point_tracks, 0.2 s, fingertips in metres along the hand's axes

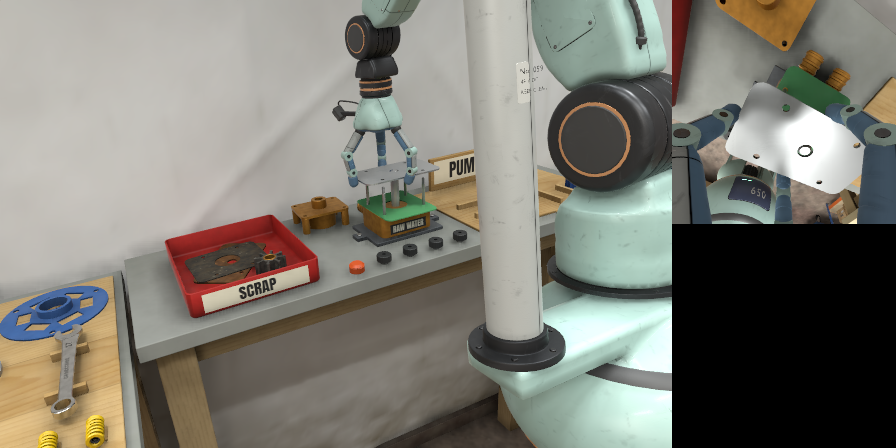R 88 -97 978, 10 92 37, 92 -23 33, 100, tips 0 -58 147, 50 28 146, -51 29 146. Base. Camera 408, -9 -92 -38
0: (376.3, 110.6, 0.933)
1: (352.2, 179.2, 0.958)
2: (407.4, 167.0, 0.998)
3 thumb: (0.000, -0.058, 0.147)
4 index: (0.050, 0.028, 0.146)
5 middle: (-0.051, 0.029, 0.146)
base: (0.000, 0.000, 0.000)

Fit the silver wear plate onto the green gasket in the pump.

0: (376.4, 112.8, 0.935)
1: (355.9, 180.5, 0.962)
2: (404.2, 169.6, 0.997)
3 thumb: (0.000, -0.054, 0.146)
4 index: (0.039, 0.025, 0.146)
5 middle: (-0.041, 0.025, 0.146)
